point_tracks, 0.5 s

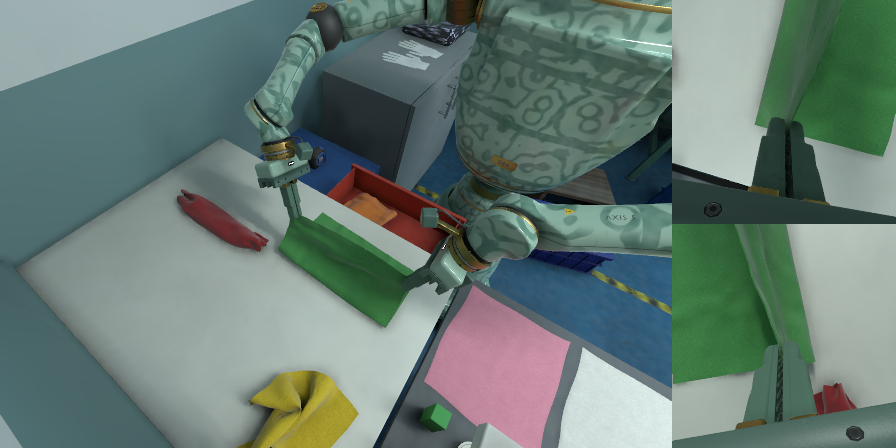R -91 -27 665, 18 91 38, -54 42 -73, 2. L 138 110 571, -53 51 68, 54 -41 74, 2. Base. Camera 1405, 4 -61 -79
0: (279.9, 156.4, 0.619)
1: (296.8, 208.7, 0.673)
2: (290.4, 212.6, 0.657)
10: (460.0, 253.3, 0.490)
11: (410.4, 278.5, 0.579)
12: (406.2, 285.0, 0.563)
base: (0.000, 0.000, 0.000)

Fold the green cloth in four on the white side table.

0: (302.1, 158.5, 0.691)
1: (309.0, 209.4, 0.727)
2: (303.7, 211.2, 0.708)
10: (462.0, 243.2, 0.562)
11: (414.2, 274.2, 0.631)
12: (411.4, 278.2, 0.612)
